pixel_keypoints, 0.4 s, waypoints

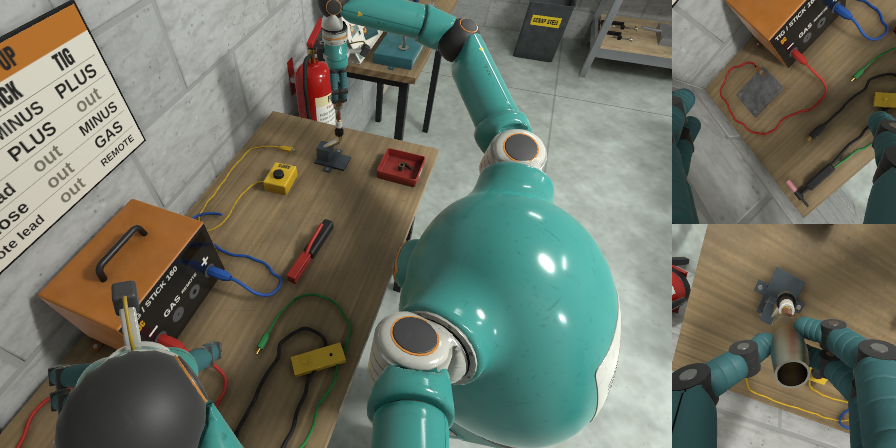R 4 -342 1052, 4 63 78, 14 77 -63, 14, tips 0 -15 144, 12 16 146, -12 16 146. L -207 152 423, -42 19 89, 89 -10 44, 126, tips 0 75 145, 12 -74 147, -12 -74 147. Base. Camera 840, -3 -63 -78

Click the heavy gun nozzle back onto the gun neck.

R498251519501313511501319518t500534479i500471485m500471485 L304738500 B500500500
